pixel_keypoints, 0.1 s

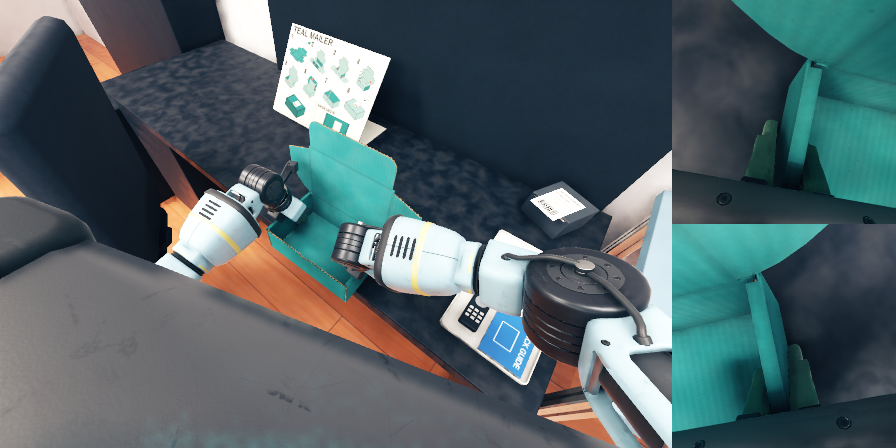R 86 103 704, 26 30 92, 78 49 -38, 10. L -100 -23 794, 27 29 92, 78 49 -39, 14. Base. Head 21 53. Camera 1385, 0 -60 -80

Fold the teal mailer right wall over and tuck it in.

R525553520531561515538568519 L445462502468490502459481502
